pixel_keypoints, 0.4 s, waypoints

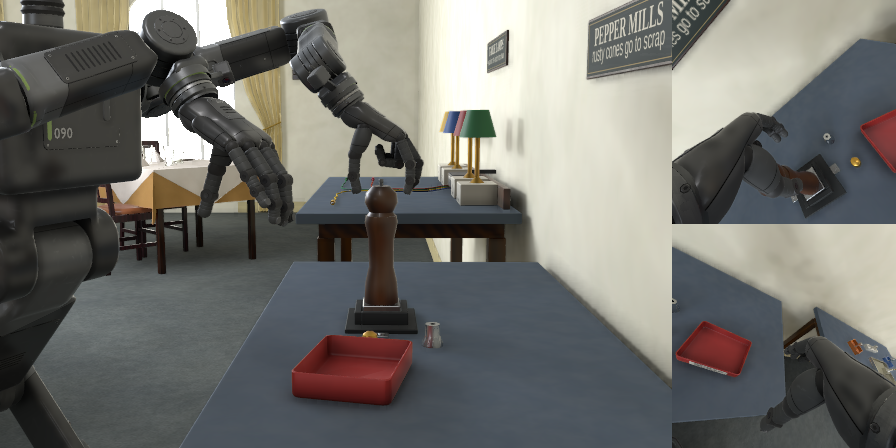R -111 -16 899, 1 99 14, 89 6 -46, 96, tips 15 -12 123, 21 106 124, 4 106 125, -13 107 122, -28 104 102. L 75 -62 1198, 2 99 14, -99 -1 16, 67, tips 15 -5 124, 24 -88 126, 7 -87 125, -10 -40 66, -21 -39 59. Base. Camera 355, -1 -99 -14

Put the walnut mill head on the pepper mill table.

R405329501370475501449482501 L545317545522424550568425540t500500500i500500500m500500500r500500500l500500500 B500500500
